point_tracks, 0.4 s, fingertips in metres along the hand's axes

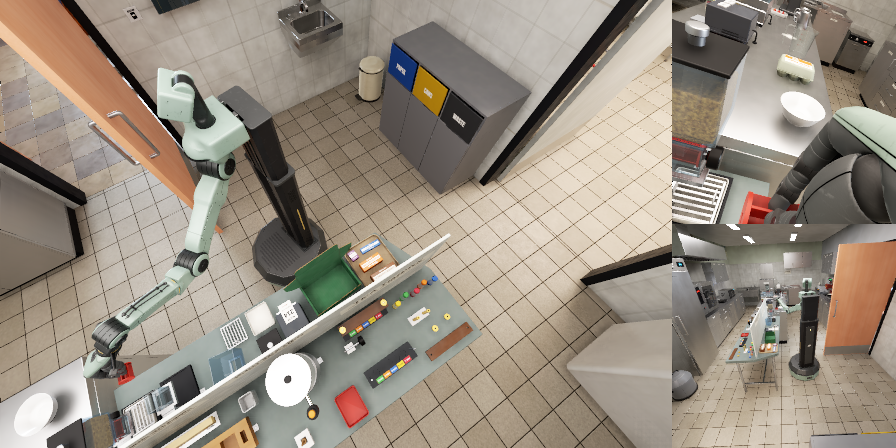R -774 531 964, 9 65 75, -95 29 -14, 0, tips 20 47 148, 23 63 150, 8 54 76, -13 52 67. Base. Camera 1353, -4 -42 -91
0: (92.5, 362.9, 0.874)
1: (121.1, 370.7, 0.966)
2: (115.2, 372.8, 0.963)
3 thumb: (0.020, 0.047, 0.148)
4 index: (0.023, 0.063, 0.150)
5 middle: (0.008, 0.054, 0.076)
6 ring: (-0.013, 0.052, 0.067)
base: (0.000, 0.000, 0.000)

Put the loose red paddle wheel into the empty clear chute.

0: (96.3, 362.7, 0.887)
1: (124.2, 370.5, 0.979)
2: (118.3, 372.5, 0.976)
3 thumb: (0.022, 0.060, 0.143)
4 index: (0.025, 0.047, 0.143)
5 middle: (0.008, 0.055, 0.076)
